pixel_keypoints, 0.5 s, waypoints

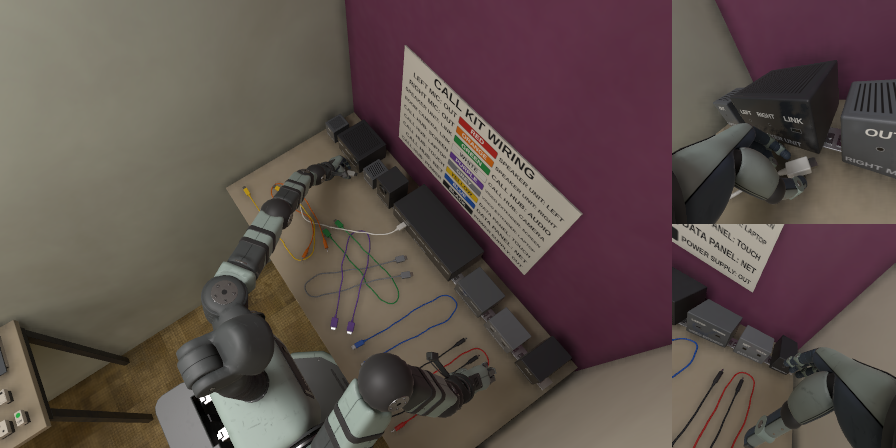R 335 374 1124, 4 22 98, 97 -24 1, 81, tips 13 -10 103, 18 89 104, 3 90 105, -11 90 102. L 46 -192 1629, 58 35 74, -3 91 -41, 17, tips 13 -19 104, 13 -59 105, 5 -37 62, -9 -33 55. Base. Camera 1411, -9 -42 -91

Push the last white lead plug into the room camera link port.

R643726500t500500500 L492398500511425501512416498t500493500i501511500m500500500r500500500 B500500500
